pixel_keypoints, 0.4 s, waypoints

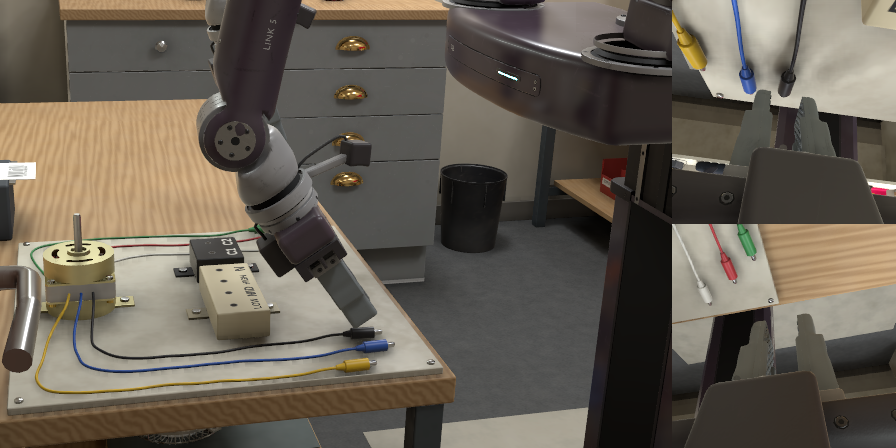R -84 -120 1315, 29 87 40, -25 -33 91, 22. L 20 82 1029, 52 76 39, -20 -33 92, 22. Base. Camera 459, 4 -94 -33

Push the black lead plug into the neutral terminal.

L456515507514635506522661506
